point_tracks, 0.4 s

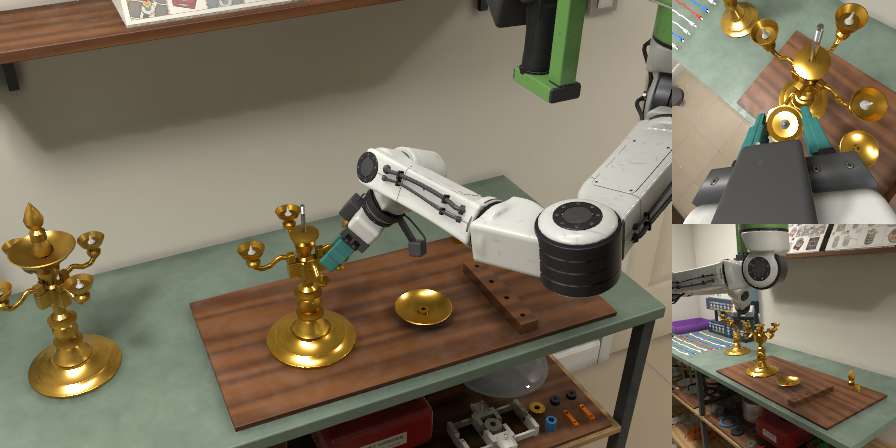R 0 49 1335, -55 57 62, 36 -51 78, 48. Base. Camera 1035, -4 -84 -54
0: (375.7, 211.6, 1.260)
1: (327.9, 262.8, 1.308)
2: (342.1, 241.5, 1.361)
base: (0.000, 0.000, 0.000)

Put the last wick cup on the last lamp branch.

0: (360.4, 209.8, 1.240)
1: (313.6, 258.8, 1.295)
2: (327.9, 240.7, 1.339)
